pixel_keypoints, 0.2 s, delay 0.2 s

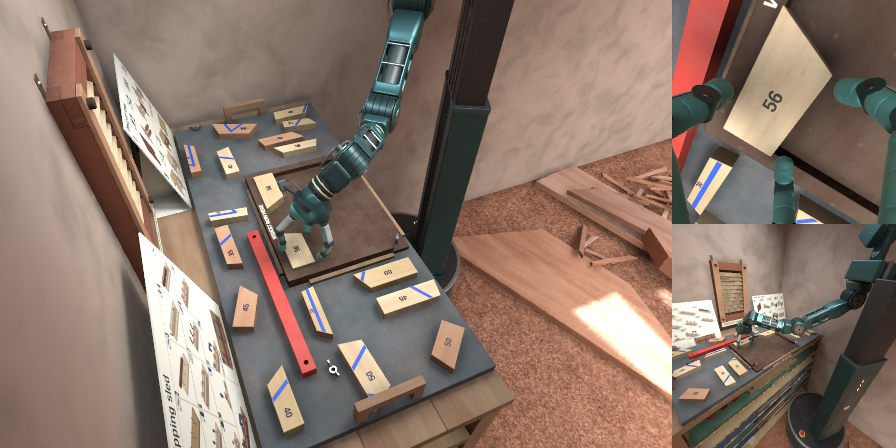R -78 45 1058, -21 74 64, 90 -12 42, 87, tips 0 -52 152, 45 26 153, -45 26 153. Base. Camera 872, 1 -69 -72

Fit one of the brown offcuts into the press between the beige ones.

R449442493428505510474491494t500498500i502501500m497502500
